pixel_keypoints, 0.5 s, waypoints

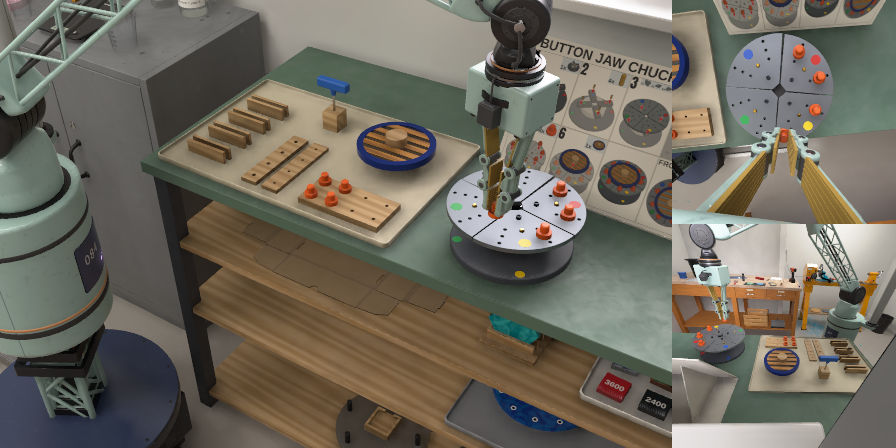R 275 -43 1419, 2 78 63, 66 46 -59, 14. Base. Camera 1025, -4 -78 -62

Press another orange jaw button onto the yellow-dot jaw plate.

R673398508662481505671489510 B500500500
